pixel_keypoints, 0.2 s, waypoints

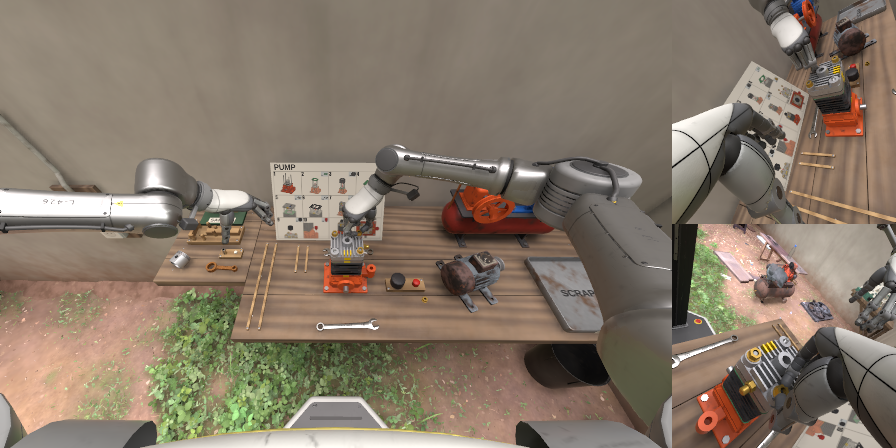R 68 25 723, 2 66 75, -89 35 -28, 1, tips 18 38 122, 19 64 124, 7 47 76, -11 43 68. L -233 17 649, 0 66 76, -79 47 -40, 104, tips 9 10 133, 25 -111 135, 7 -113 136, -11 -113 132. Base. Head 0 49. Camera 780, 0 -66 -75

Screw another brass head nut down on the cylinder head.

R525468501525511497521511505t501514495i502486493m500500498r500500498 L398458499391524502432493497t500499500i500499500m500500500r500500500 B500500500
